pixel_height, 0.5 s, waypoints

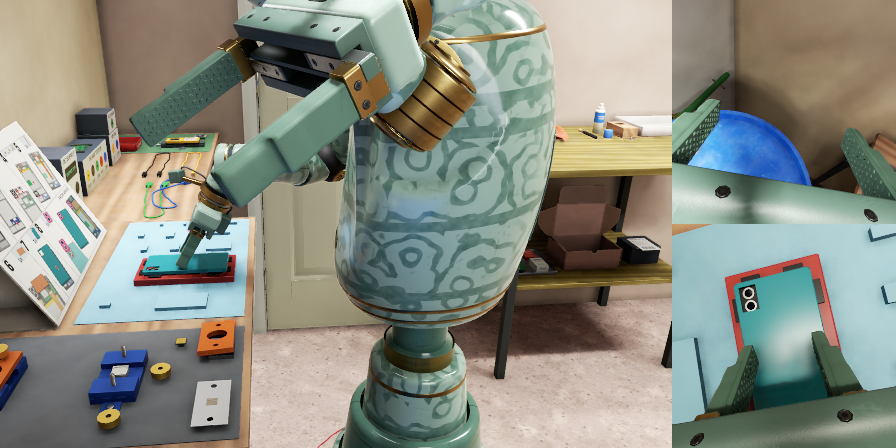R -292 491 1060, -50 86 -6, -11 0 99, 50. L -76 80 312, -72 50 -49, -57 -2 82, 110. Base. Camera 531, 0 37 93, 100 -1 0

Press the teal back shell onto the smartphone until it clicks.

R184260027500500500500 L192144451 B500500500
